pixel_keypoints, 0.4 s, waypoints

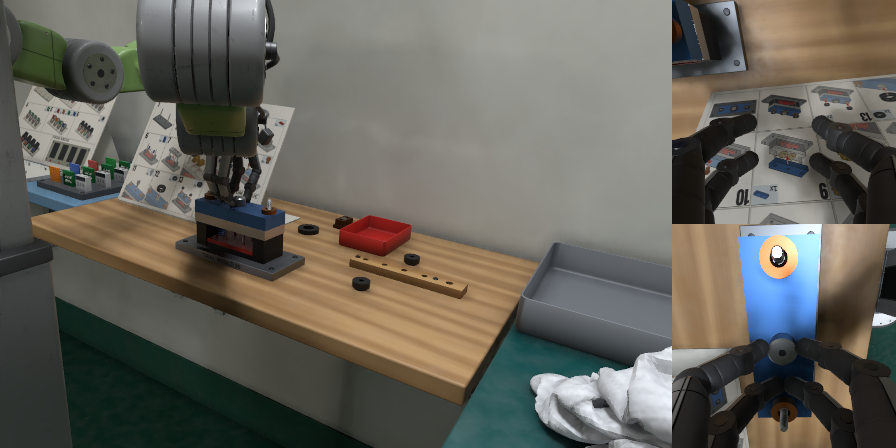R -194 -53 965, -6 94 33, -52 25 -82, 21, tips 18 -19 147, 18 18 147, -18 7 146, -18 -7 146. L -271 -156 1116, -6 95 32, -78 -25 57, 45, tips 18 31 147, 18 -31 147, -18 -30 147, -18 31 146. Base. Camera 388, 7 -95 -32

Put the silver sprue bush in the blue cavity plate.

R396352497406444502386453491t500493500i500506500m500514499r500486499 L374307500t500500500i500500500m500500500r500500500 B500500500
